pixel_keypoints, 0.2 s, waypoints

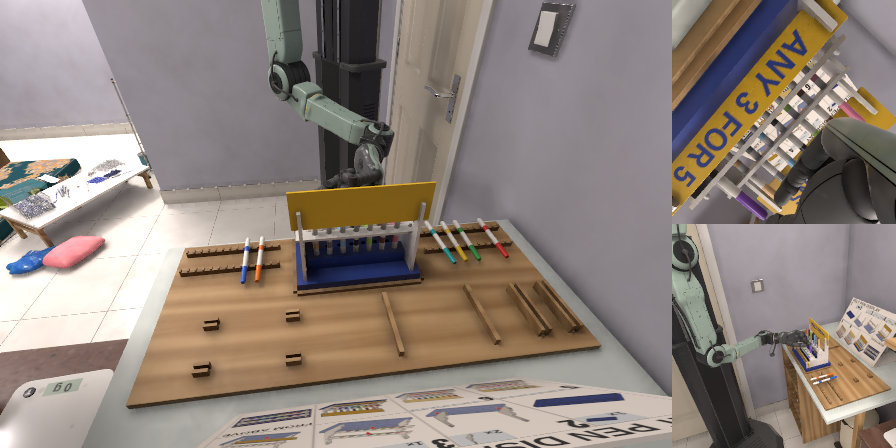R -18 -54 614, -83 31 -47, 56 54 -63, 3, tips 19 40 149, 21 72 151, 8 52 88, -13 48 79. Base. Camera 489, -1 -79 -62

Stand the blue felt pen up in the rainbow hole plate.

R537421474485446490492459487t500500500i500500499m501500502r500500500 B500500500
